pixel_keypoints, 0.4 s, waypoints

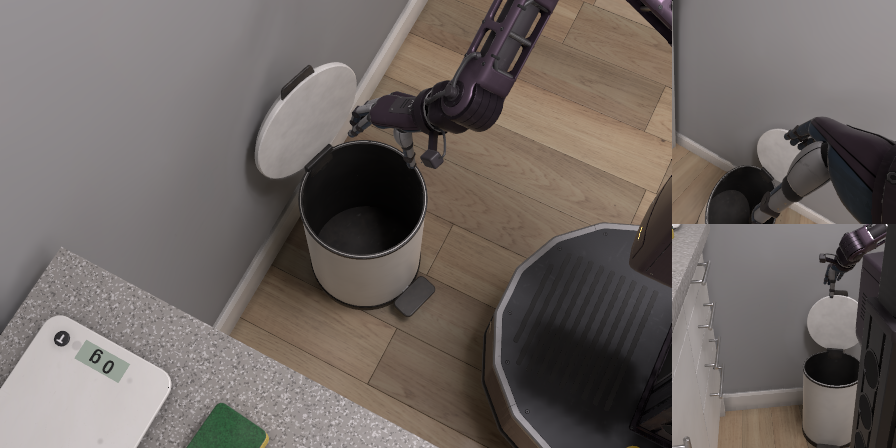R 69 -116 1286, -10 46 88, -85 -51 17, 81, tips 13 -10 103, 18 89 104, 3 90 105, -11 90 102, -24 88 86. Camera 1868, -5 -37 -93

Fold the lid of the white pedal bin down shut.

R513221577520325568470272564t500500500r500500500
